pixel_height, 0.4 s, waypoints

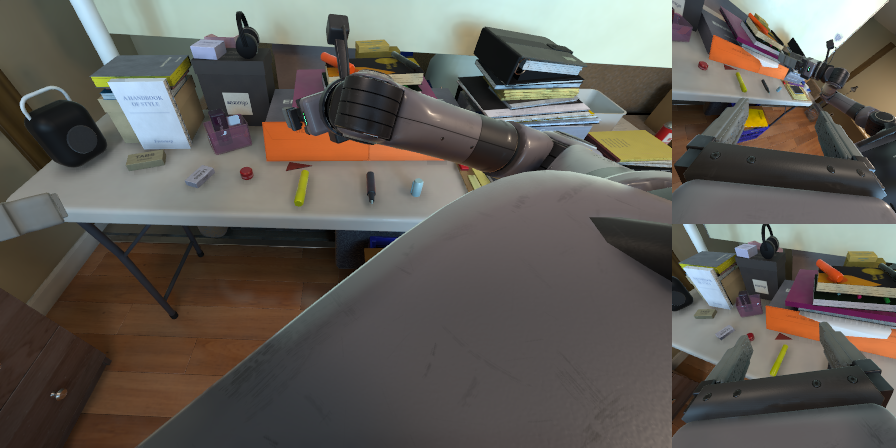R -31 235 487, -31 40 86, 91 -13 39, 94. L -295 212 215, 72 18 67, 65 -51 -57, 94. Camera 488, 0 73 68, 100 0 0

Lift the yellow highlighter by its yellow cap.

R299162130460539505464 L109202239457467483460
